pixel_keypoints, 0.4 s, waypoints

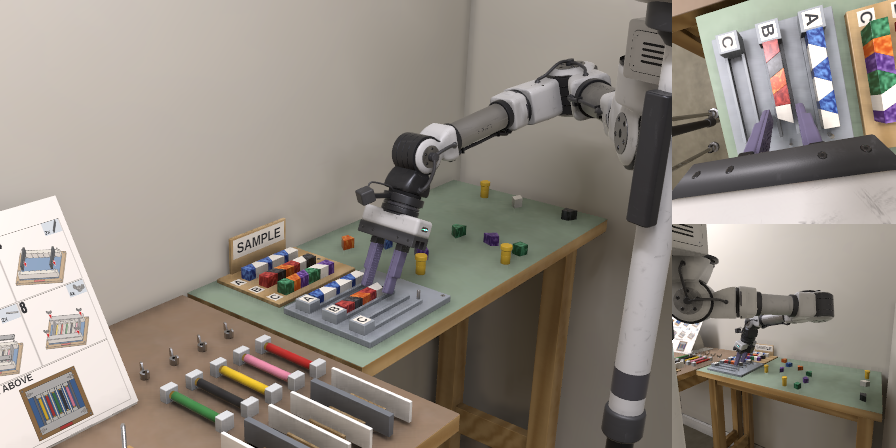R 71 98 1583, -28 96 3, -77 -24 59, 33. Base. Camera 701, 1 -93 -36

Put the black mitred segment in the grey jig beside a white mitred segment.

R562478499555589498528574500 B500500500
